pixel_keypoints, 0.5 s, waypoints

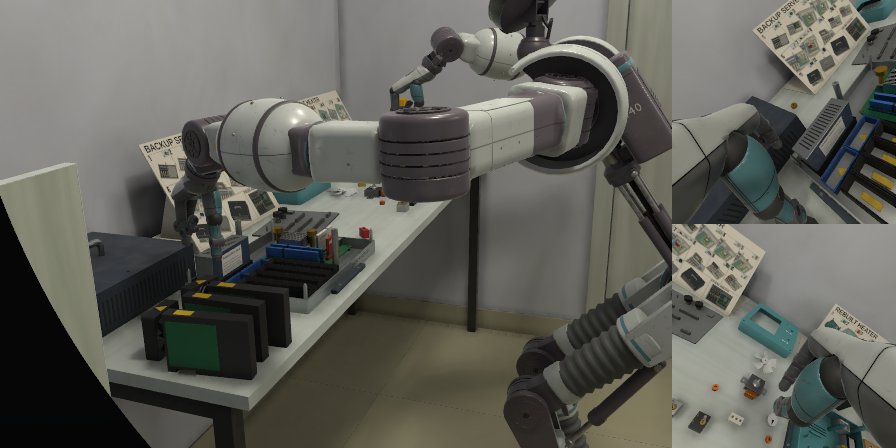R 212 -308 2074, 4 96 29, -92 -8 39, 2, tips 21 42 153, 24 74 155, 9 54 93. L -265 38 1349, 3 95 30, 66 20 -72, 62, tips 21 -2 154, 21 -115 155, 9 -55 93. Base. Camera 1325, -4 -96 -29

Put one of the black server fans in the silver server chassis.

R569286500572346501567346499t500500500i500500500m500500500 L333462406338572397342546420t500502500i500499499m500500499 B500500500
